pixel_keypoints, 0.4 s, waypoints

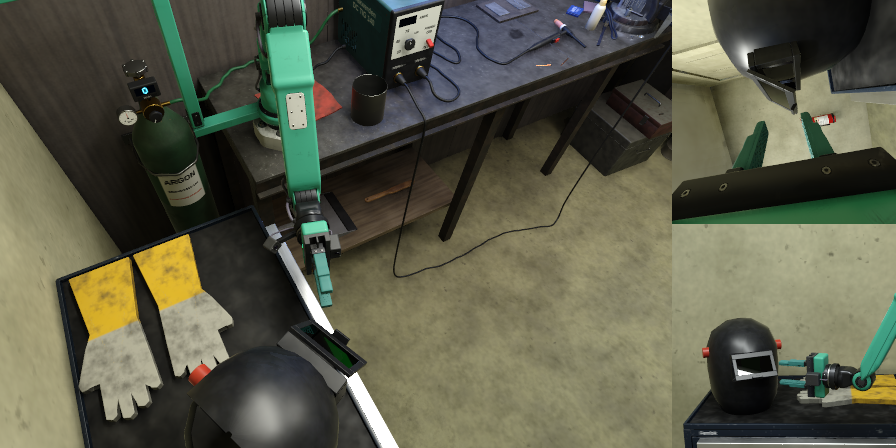R -18 123 759, 20 80 -57, -3 59 81, 44. Camera 854, 2 -59 -81

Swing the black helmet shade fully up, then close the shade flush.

R483572452
